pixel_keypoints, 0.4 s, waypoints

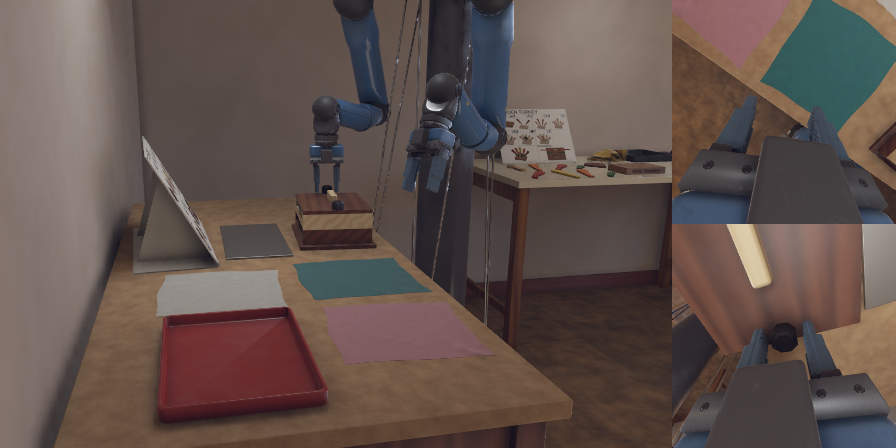R -27 -104 1836, 1 97 23, -100 1 -4, 44. L 183 -84 1392, -25 96 -14, -62 -5 79, 64. Base. Camera 460, 1 -97 -24

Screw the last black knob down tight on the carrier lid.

R489382500500444500481444500 L595364500 B500500500
